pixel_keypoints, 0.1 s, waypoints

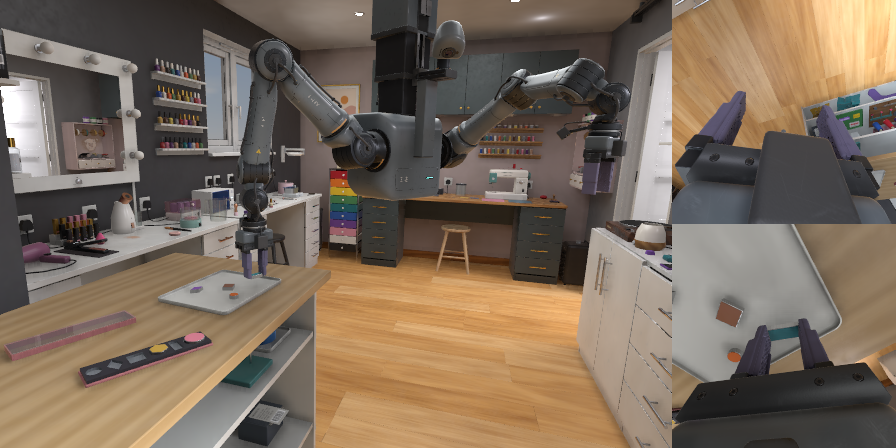R -231 137 1146, -2 98 19, 74 -11 66, 37. L 637 -88 983, -2 98 19, -76 11 -65, 94. Base. Camera 401, 2 -98 -19

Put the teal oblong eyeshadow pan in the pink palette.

R412509467406575467420569468 L764370500 B500500500
